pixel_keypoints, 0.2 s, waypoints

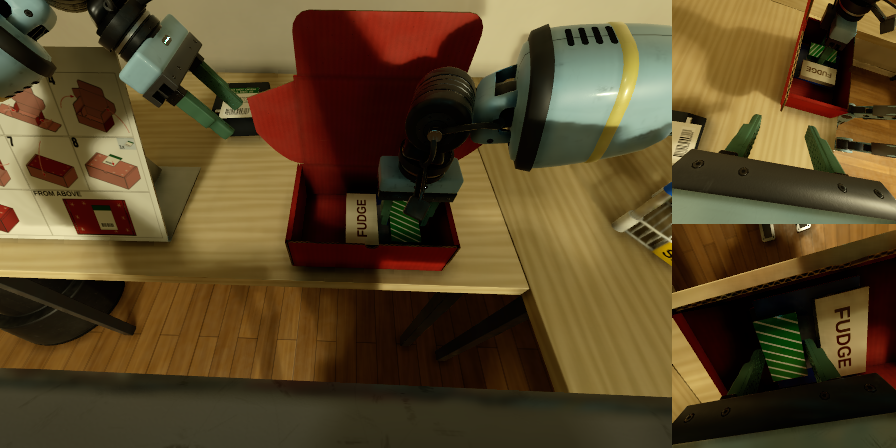R 119 -12 489, 0 56 83, -100 -3 3, 57. L -162 -165 421, 58 46 67, 1 82 -57, 62. Base. Head 2 56. Camera 1242, 0 -56 -83

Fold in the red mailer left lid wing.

R591384417 L310229499386361500397312499 B500500500
